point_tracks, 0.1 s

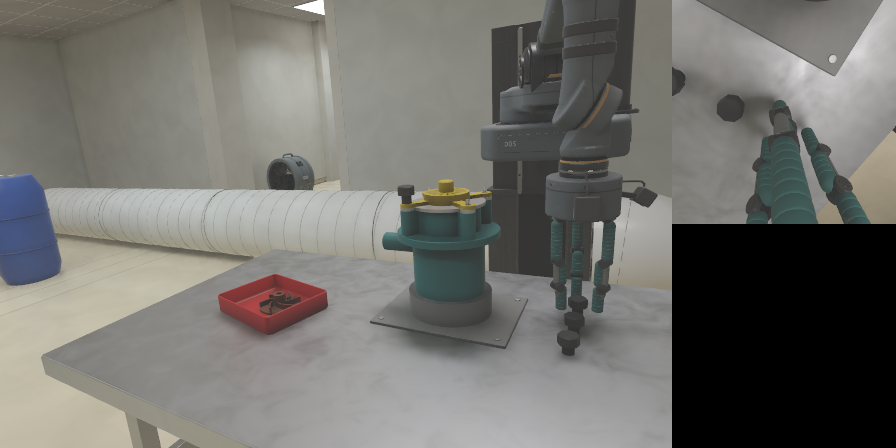R 387 118 707, 10 97 24, -60 -14 79, 42. Camera 1104, -9 -97 -23
0: (580.1, 224.6, 0.677)
1: (598.0, 302.5, 0.682)
2: (557.7, 292.0, 0.731)

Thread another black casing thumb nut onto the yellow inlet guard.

0: (580.2, 224.6, 0.678)
1: (589.2, 300.0, 0.693)
2: (565.8, 294.0, 0.721)
